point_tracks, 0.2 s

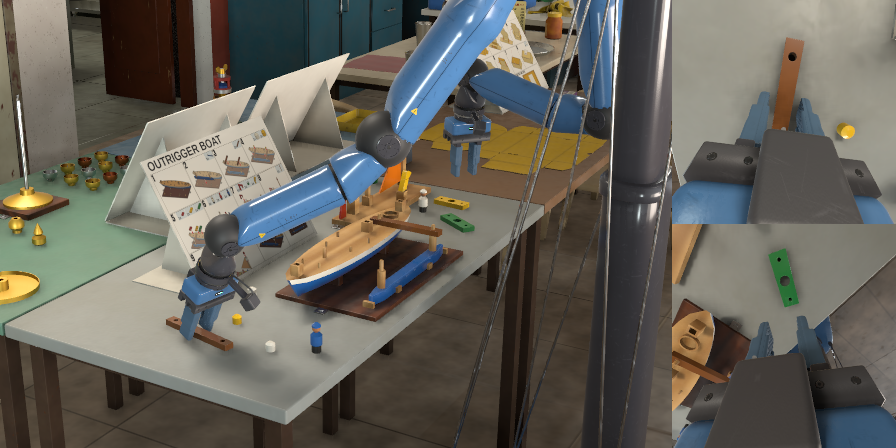R 291 -125 2504, -3 91 42, 94 -12 33, 32. L -258 191 2034, -30 76 57, 67 -26 69, 36. Base. Camera 901, 0 -94 -35
0: (467.1, 118.3, 2.453)
1: (452.5, 169.3, 2.495)
2: (473.0, 167.0, 2.512)
10: (210.9, 278.4, 1.966)
11: (207.0, 321.2, 2.054)
12: (184.0, 330.9, 2.015)
base: (0.000, 0.000, 0.000)

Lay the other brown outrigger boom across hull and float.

0: (467.3, 118.3, 2.453)
1: (452.7, 169.3, 2.495)
2: (473.2, 167.0, 2.512)
10: (211.3, 278.1, 1.966)
11: (201.9, 323.3, 2.044)
12: (190.0, 328.3, 2.024)
base: (0.000, 0.000, -0.001)
